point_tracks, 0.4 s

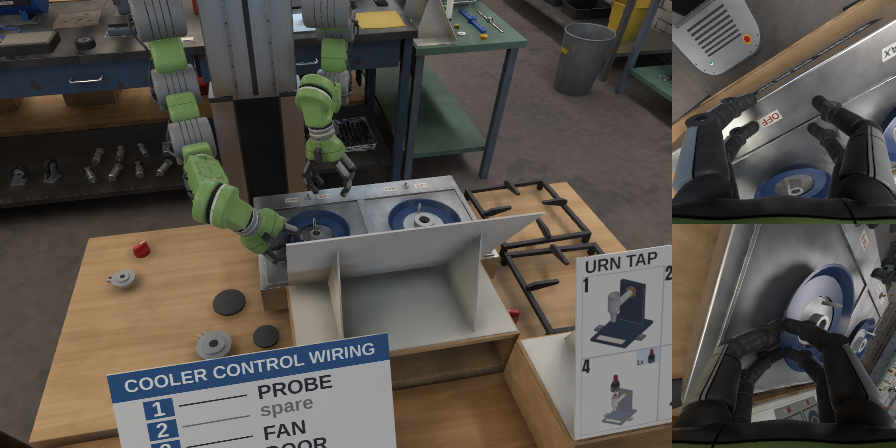R -103 50 1098, 46 34 82, 61 -79 -1, 0, tips 18 -5 145, 18 6 146, -18 6 145, -18 -6 145. L -11 -97 1262, 15 77 62, 93 12 -36, 61, tips 18 38 147, 18 -38 147, -18 -39 147, -18 38 146. Base. Camera 880, -1 -75 -66
0: (257.4, 227.2, 0.999)
1: (286.0, 248.8, 1.098)
2: (291.5, 241.7, 1.098)
3: (0.018, -0.005, 0.145)
4: (0.018, 0.006, 0.146)
5: (-0.018, 0.006, 0.145)
6: (-0.018, -0.006, 0.145)
10: (323.3, 144.8, 1.188)
11: (345.4, 186.8, 1.247)
12: (316.5, 184.1, 1.277)
13: (0.018, 0.038, 0.147)
14: (0.018, -0.038, 0.147)
15: (-0.018, -0.039, 0.147)
16: (-0.018, 0.038, 0.146)
base: (0.000, 0.000, 0.000)

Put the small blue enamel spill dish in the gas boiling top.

0: (261.3, 225.4, 1.005)
1: (286.2, 250.9, 1.102)
2: (292.0, 244.1, 1.104)
3: (0.018, 0.020, 0.129)
4: (0.018, -0.031, 0.118)
5: (-0.018, -0.030, 0.118)
6: (-0.018, 0.031, 0.118)
10: (323.2, 144.9, 1.188)
11: (345.4, 186.9, 1.247)
12: (316.3, 184.2, 1.277)
13: (0.018, 0.039, 0.147)
14: (0.018, -0.039, 0.147)
16: (-0.018, 0.038, 0.147)
